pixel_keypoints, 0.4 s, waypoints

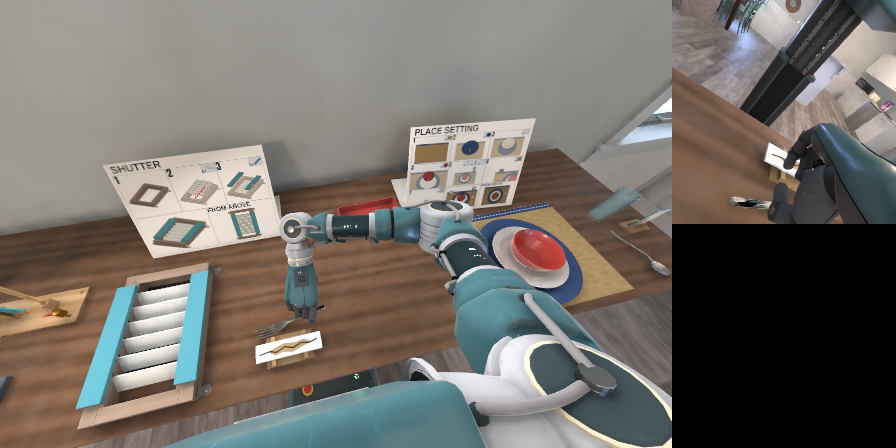R -62 221 583, 2 75 66, 9 66 -75, 8, tips 17 30 107, 18 63 108, 6 43 72, -10 41 65, -22 39 59. Base. Camera 666, 0 -58 -82

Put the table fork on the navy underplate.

R438605504448631510452651503t500500500i500500500m500500503r500499501l500500500 B500500500
